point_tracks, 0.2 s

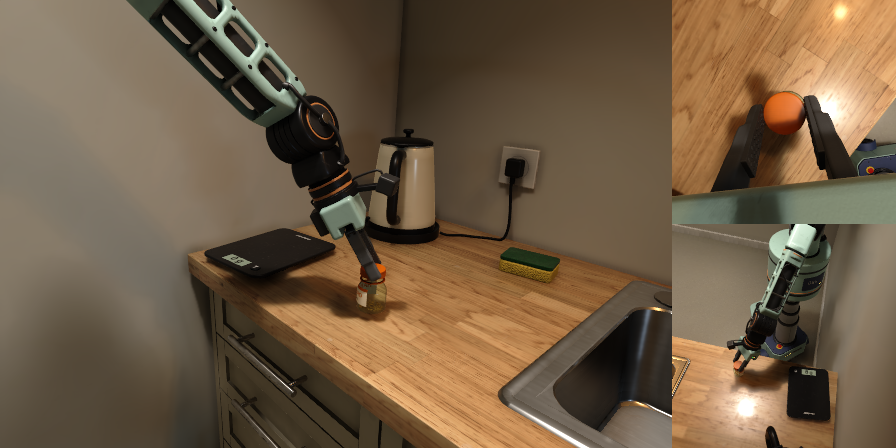R 60 73 644, 46 86 23, -10 30 -95, 36. Camera 338, 3 -95 -31
0: (338.8, 201.3, 0.617)
1: (376.2, 264.9, 0.671)
2: (375.9, 280.4, 0.618)

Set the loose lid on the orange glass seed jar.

0: (330.6, 206.6, 0.608)
1: (366.5, 270.3, 0.664)
2: (369.6, 283.6, 0.620)
